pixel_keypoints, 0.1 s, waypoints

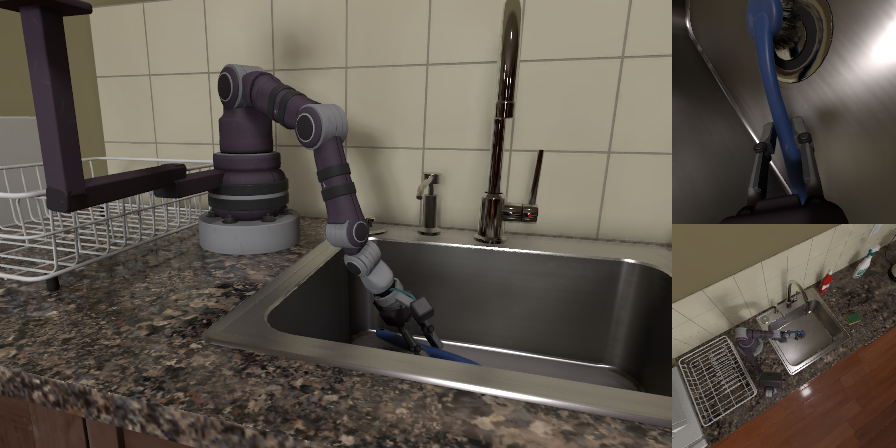R 142 191 676, 56 76 33, -60 64 -48, 19. Camera 1115, 0 -97 -23

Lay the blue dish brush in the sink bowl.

R551603502595676498587697505
